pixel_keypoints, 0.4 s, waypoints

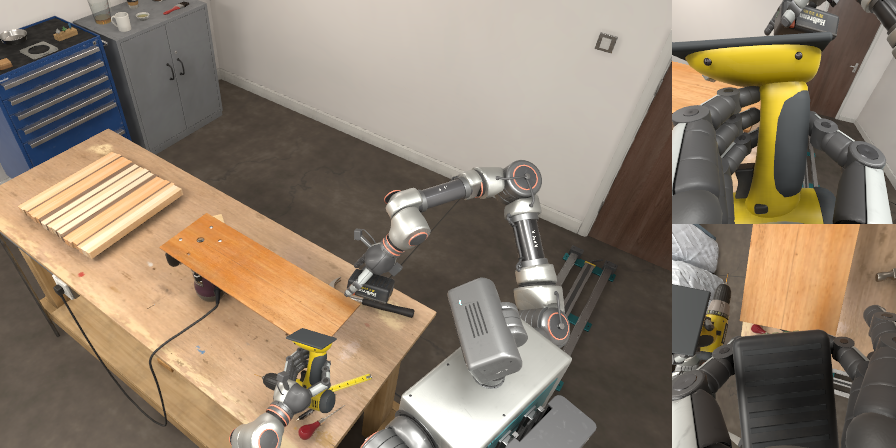R 51 157 1422, -56 64 53, 35 -39 85, 61, tips 0 -43 144, 23 78 145, 0 36 146, -23 89 140. L -46 344 1336, 52 -59 62, 85 27 -46, 36, tips 0 25 144, 23 -28 146, 0 -29 147, -23 -22 147. Base. Camera 1501, 2 -72 -69

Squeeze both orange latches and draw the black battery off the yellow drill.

R576527522549581526552560516t500531494i500500500m500453481r500500500 L418761513452708517438700512t500473488i500521495m500518495r500517494 B500500500
